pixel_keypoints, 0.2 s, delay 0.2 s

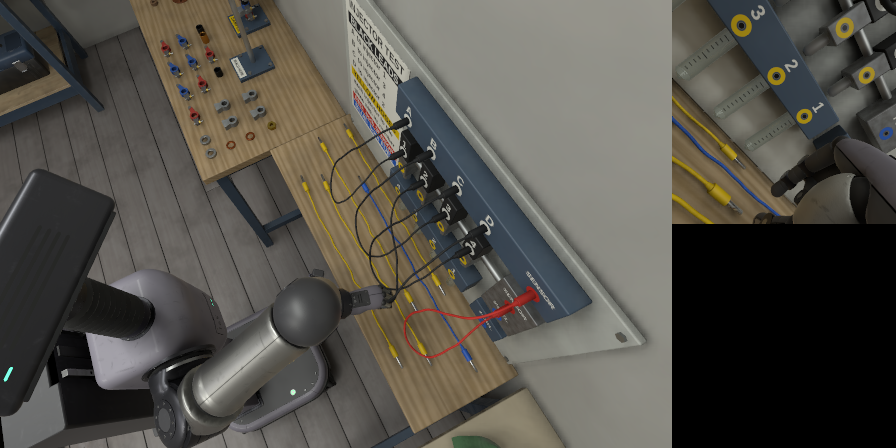R 112 178 920, 50 31 81, 84 -37 -38, 8, tips 12 25 105, 13 55 105, 5 36 62, -8 34 56. Base. Camera 1819, -8 -38 -92

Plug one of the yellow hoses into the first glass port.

R566574524572607515580602524t500500500i500499500m500500500r500500500 B500500500
